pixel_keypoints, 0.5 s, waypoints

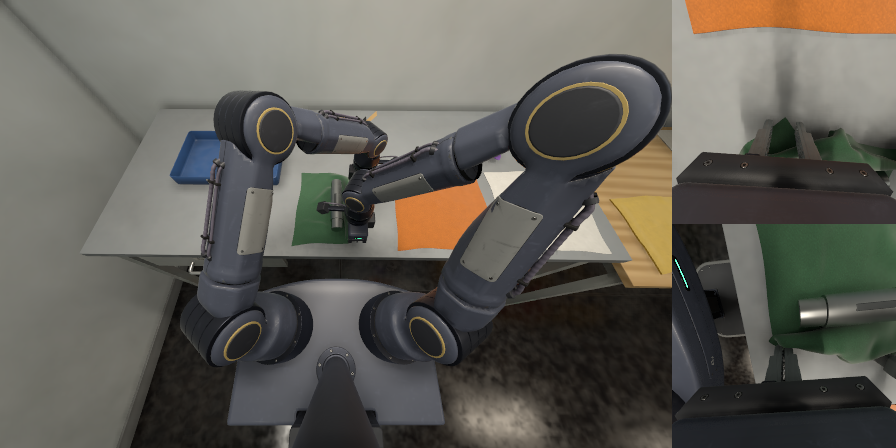R 54 33 667, 0 45 89, 0 -89 45, 2. L 83 -110 758, -1 45 89, -11 89 -45, 32. Base. Head 0 63. Camera 1489, 0 -45 -89

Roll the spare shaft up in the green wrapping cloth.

R521486500517518503517512497 L528416503523459506524444500 B500500500
